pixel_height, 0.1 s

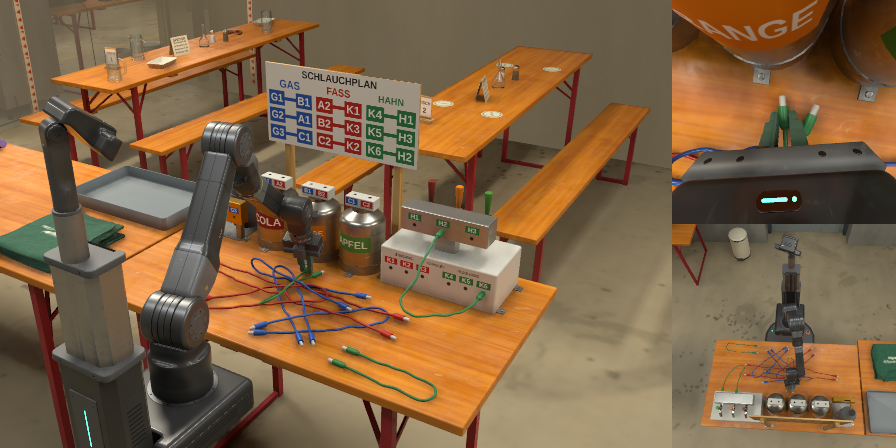R -96 1077 1947, 8 96 25, 95 0 -30, 14. Base. Camera 1099, 0 43 90, 100 1 0

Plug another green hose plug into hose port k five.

R305255059500500500486 B500500500
